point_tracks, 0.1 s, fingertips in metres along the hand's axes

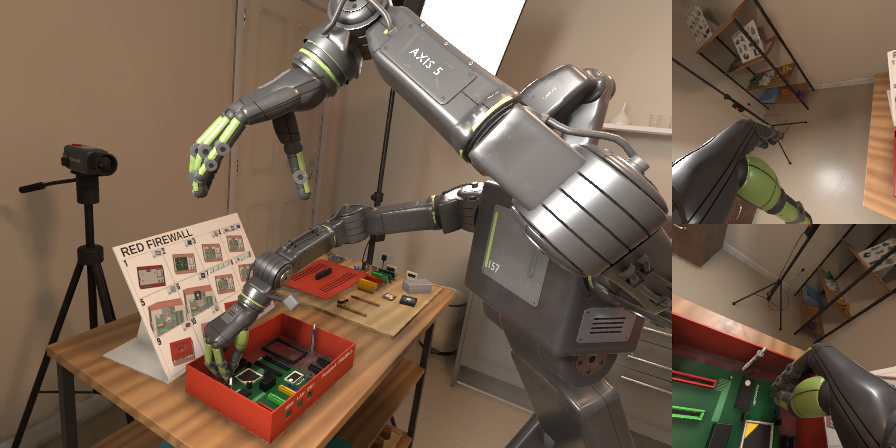R -219 297 827, -10 96 25, -75 9 -66, 0, tips 14 42 125, 23 49 125, 7 50 125, -10 41 63, -22 40 57. L -95 -43 483, -11 96 25, 97 4 26, 96, tips 15 12 123, 21 -106 124, 4 -106 125, -13 -107 122, -28 -104 102. Base. Camera 568, 11 -96 -25
0: (227.7, 317.0, 0.797)
1: (230.2, 369.7, 0.833)
2: (221.0, 372.9, 0.820)
3 thumb: (0.014, 0.042, 0.125)
4 index: (0.023, 0.049, 0.125)
5 middle: (0.007, 0.050, 0.125)
6 ring: (-0.010, 0.041, 0.063)
7 little: (-0.022, 0.040, 0.057)
10: (260.3, 78.9, 0.453)
11: (302.8, 189.3, 0.498)
12: (202.2, 183.2, 0.468)
13 thumb: (0.015, 0.012, 0.123)
14 index: (0.021, -0.106, 0.124)
15 middle: (0.004, -0.106, 0.125)
16 ring: (-0.013, -0.107, 0.122)
17 little: (-0.028, -0.104, 0.102)
base: (0.000, 0.000, 0.000)

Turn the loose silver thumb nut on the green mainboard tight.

0: (226.5, 316.8, 0.798)
1: (228.1, 368.9, 0.835)
2: (220.6, 373.4, 0.819)
3 thumb: (0.015, 0.050, 0.122)
4 index: (0.023, 0.047, 0.124)
5 middle: (0.006, 0.046, 0.123)
6 ring: (-0.010, 0.041, 0.060)
7 little: (-0.021, 0.040, 0.055)
10: (259.9, 79.1, 0.453)
11: (302.6, 189.7, 0.498)
12: (201.8, 183.6, 0.468)
